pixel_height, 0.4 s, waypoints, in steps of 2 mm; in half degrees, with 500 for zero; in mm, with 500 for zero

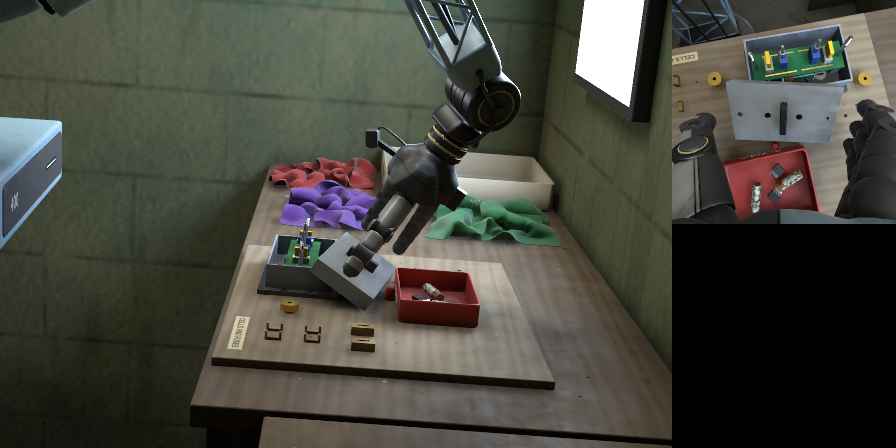R 82 447 1560, -48 87 11, 26 2 97, 152, tips 0 -103 169, 30 101 172, 0 101 172, -30 101 172. Camera 1326, 2 26 97, 100 -7 0

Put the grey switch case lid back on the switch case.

R358265426500500500500t500500500m500500500r500500500
